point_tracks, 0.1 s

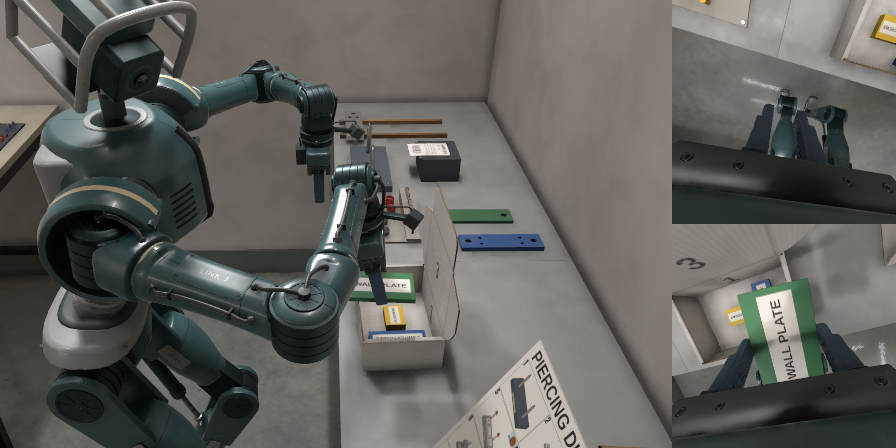R 79 104 1121, 23 82 53, -3 55 -84, 75. L -36 -67 1354, 1 84 55, 6 55 -83, 25. Base. Camera 889, 0 -84 -55
0: (365.4, 226.5, 1.058)
1: (378.7, 265.5, 1.161)
2: (380.1, 298.8, 1.082)
10: (316.5, 141.2, 1.288)
11: (318.6, 197.3, 1.335)
12: (317.8, 186.7, 1.372)
base: (0.000, 0.000, 0.000)

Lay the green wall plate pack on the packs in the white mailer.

0: (376.4, 230.3, 1.111)
1: (387.2, 266.6, 1.215)
2: (392.4, 297.9, 1.138)
10: (316.6, 141.2, 1.288)
11: (318.6, 197.4, 1.335)
12: (317.8, 186.7, 1.372)
